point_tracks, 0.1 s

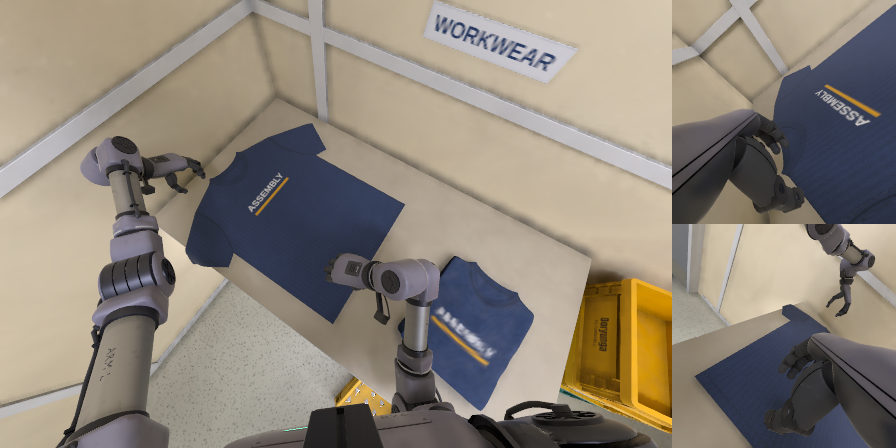R 24 160 629, 0 36 93, -95 -30 11, 52, tips 15 13 124, 23 80 125, 5 81 125, -14 81 122, -35 81 110. L -478 -139 745, 0 36 93, -55 78 -30, 57, tips 15 -11 124, 24 -83 125, 5 -83 125, -14 -84 122, -36 -83 109. Base. Camera 768, 0 -36 -93
0: (345.7, 273.6, 0.517)
1: (356.0, 284.3, 0.625)
2: (331.6, 275.8, 0.633)
3: (0.015, 0.013, 0.124)
4: (0.023, 0.080, 0.125)
5: (0.005, 0.081, 0.125)
6: (-0.014, 0.081, 0.122)
7: (-0.035, 0.081, 0.110)
10: (165.9, 158.6, 0.633)
11: (182.6, 189.8, 0.734)
12: (199.8, 173.1, 0.757)
13: (0.015, -0.011, 0.124)
14: (0.024, -0.083, 0.125)
15: (0.005, -0.083, 0.125)
16: (-0.014, -0.084, 0.122)
17: (-0.036, -0.083, 0.109)
base: (0.000, 0.000, 0.000)

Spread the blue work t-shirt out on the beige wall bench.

0: (345.3, 274.9, 0.536)
1: (355.5, 285.0, 0.643)
2: (331.6, 276.8, 0.652)
4: (0.024, 0.080, 0.125)
10: (170.8, 162.9, 0.652)
11: (186.3, 192.8, 0.752)
12: (203.1, 176.4, 0.775)
14: (0.023, -0.082, 0.125)
